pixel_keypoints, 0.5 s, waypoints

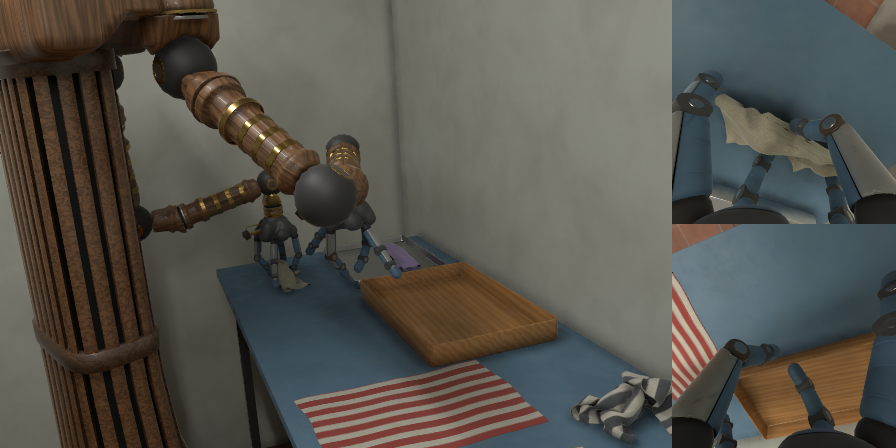R 37 106 1652, 7 96 27, 71 -24 66, 24, tips 0 -22 179, 146 0 157, 0 22 179, -144 0 159. L -176 145 2145, 8 96 26, -100 7 4, 32, tips 0 25 180, 116 0 177, -2 -27 179, -116 -1 177. Base. Camera 725, -8 -96 -26

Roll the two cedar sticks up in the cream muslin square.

R511493500509567501520561499t500500500i500500500m500500500r498500498 L439504498438560498448559498t500493497i515500491m502510497r485500491 B500500500
